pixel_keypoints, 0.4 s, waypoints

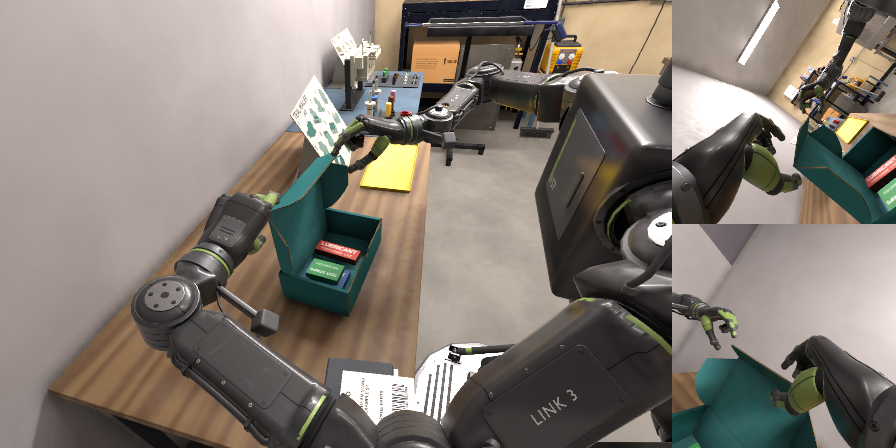R 19 -135 661, -72 68 16, -64 -54 -55, 22, tips 15 21 124, 15 73 126, 7 44 74, -10 40 67, -21 39 59. L -115 -7 534, 9 -8 99, -37 92 11, 37, tips 15 -10 125, 15 -82 125, 6 -43 74, -10 -40 66, -21 -39 60. Base. Camera 592, -5 -77 -63

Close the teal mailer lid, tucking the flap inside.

R551326556519399548507376521t500490500i500509500m500500500r500500501l500501499 L410486536431502527441460528t500499500i500500500m500500500r500500500l500500500 B499500500
